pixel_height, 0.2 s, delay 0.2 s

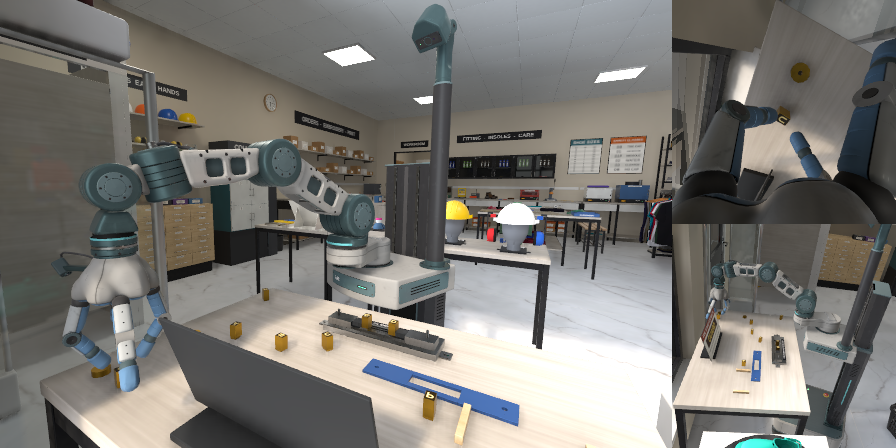R -337 267 475, 0 100 0, 79 0 61, 31, tips 0 -25 157, 125 0 137, 0 25 157, -124 0 138. Base. Camera 324, 0 12 99, 100 -1 0

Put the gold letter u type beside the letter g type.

R121354053499500500501i500500500m500500500r500500500 B500500500
